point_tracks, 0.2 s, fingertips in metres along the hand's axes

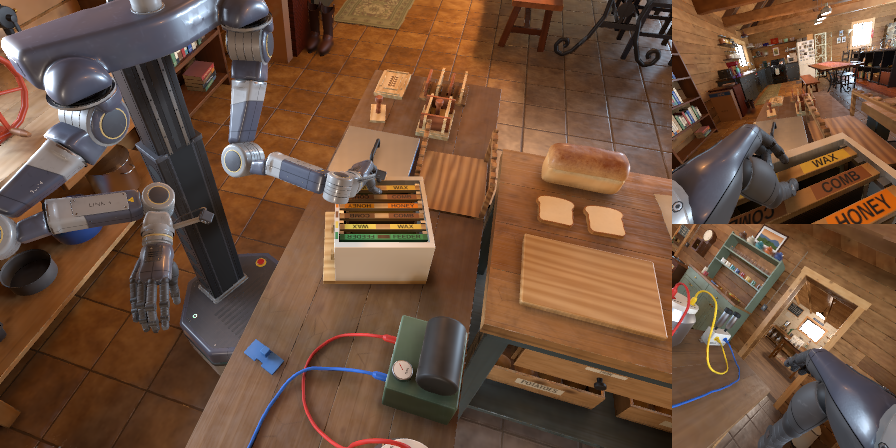R -339 177 874, 9 96 25, 11 24 -96, 96, tips 15 -12 123, 21 106 124, 4 106 125, -13 107 122, -28 104 102. L 125 -116 1269, 51 38 77, -1 90 -44, 14, tips 16 -26 125, 16 -65 125, 6 -45 67, -10 -41 60, -22 -40 54. Base. Camera 1065, -1 -65 -76
0: (157.3, 254.4, 0.844)
1: (175.5, 298.5, 0.930)
2: (160.6, 323.4, 0.818)
3 thumb: (0.015, -0.012, 0.123)
4 index: (0.021, 0.106, 0.124)
5 middle: (0.004, 0.106, 0.125)
6 ring: (-0.013, 0.107, 0.122)
7 little: (-0.028, 0.104, 0.102)
10: (358.1, 164.0, 1.177)
11: (377.4, 188.8, 1.262)
12: (377.1, 178.9, 1.277)
13 thumb: (0.016, -0.026, 0.125)
14 index: (0.016, -0.065, 0.125)
15 middle: (0.006, -0.045, 0.067)
16 ring: (-0.010, -0.041, 0.060)
17 little: (-0.022, -0.040, 0.054)
base: (0.000, 0.000, 0.000)

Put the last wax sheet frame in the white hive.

0: (157.4, 254.0, 0.844)
1: (175.6, 298.2, 0.930)
2: (160.7, 323.0, 0.818)
10: (358.4, 160.1, 1.171)
11: (377.6, 186.2, 1.254)
12: (377.2, 175.9, 1.271)
13 thumb: (0.015, -0.026, 0.125)
14 index: (0.015, -0.070, 0.125)
15 middle: (0.006, -0.044, 0.073)
16 ring: (-0.010, -0.040, 0.065)
17 little: (-0.021, -0.040, 0.058)
